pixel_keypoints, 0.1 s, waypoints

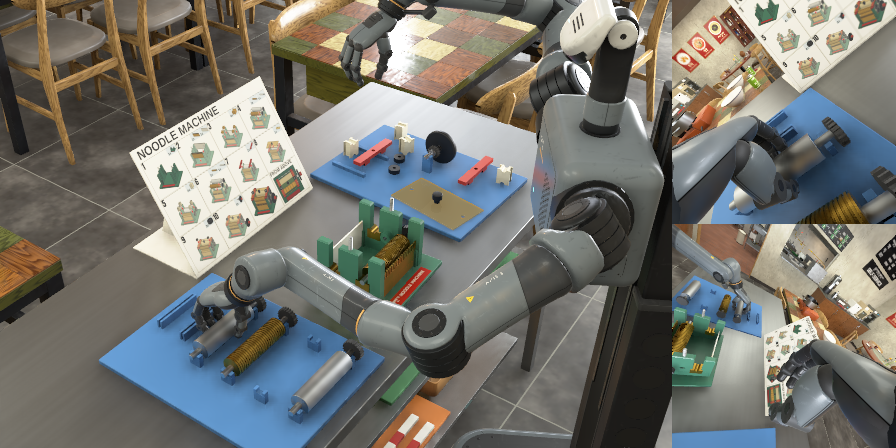R 70 -320 1844, 1 80 60, -91 26 -34, 31, tips 17 23 123, 26 71 125, 6 71 125, -15 71 121. L -209 197 1655, 0 81 59, 82 34 -47, 34, tips 17 -22 123, 26 -71 124, 6 -73 124, -15 -73 121. Base. Camera 1172, 0 -81 -59

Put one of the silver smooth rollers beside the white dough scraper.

R532199500543274501520282500t500500500i500499500m500499500r500501500 L386573497398651499383640495t503470491i499517496m500510498r500506498 B500500500
